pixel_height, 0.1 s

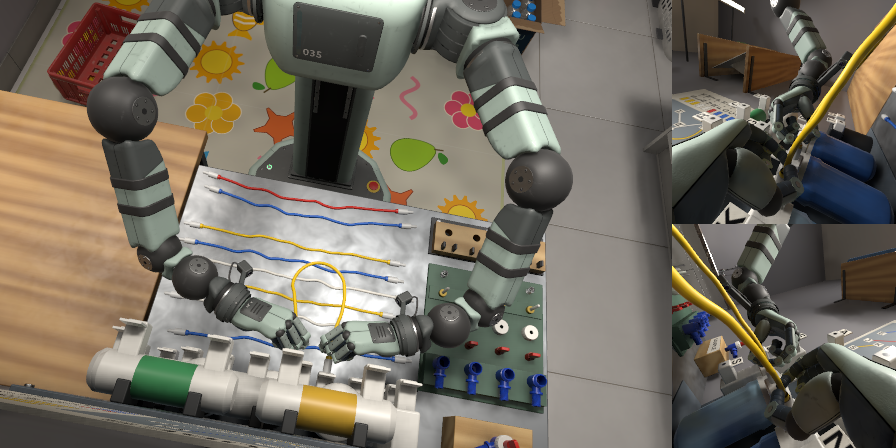R 18 791 120, 54 62 -58, 69 -71 -12, 0, tips 15 30 91, 16 44 92, 5 38 53, -8 36 47. L 61 790 113, -69 62 -37, 70 71 -12, 0, tips 15 -30 91, 16 -44 92, 5 -38 53, -8 -36 47. Base. Camera 956, 9 91 40, 100 -10 0

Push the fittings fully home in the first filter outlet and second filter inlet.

R299346166500499500500t501510495i502492494m500500502r500499502 L325352166500500500500t501490495i502508494m500500502r500501502 B500500500
